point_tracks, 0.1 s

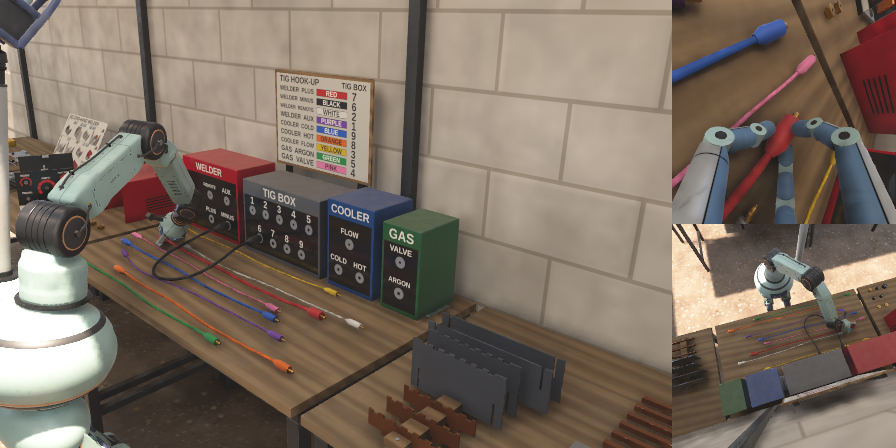R -598 50 2164, -52 44 73, 42 -61 67, 23, tips 0 -20 144, 17 10 144, -15 12 145. Base. Camera 782, 1 -94 -33
0: (175.3, 221.9, 2.076)
1: (160.2, 241.1, 2.149)
2: (167.6, 233.4, 2.178)
3: (0.000, -0.020, 0.144)
4: (0.017, 0.010, 0.144)
5: (-0.015, 0.012, 0.145)
base: (0.000, 0.000, 0.000)

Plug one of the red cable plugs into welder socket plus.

0: (175.0, 222.8, 2.077)
1: (161.3, 240.9, 2.155)
2: (166.1, 235.9, 2.174)
3: (0.000, -0.005, 0.138)
4: (-0.002, 0.000, 0.134)
5: (0.001, -0.002, 0.134)
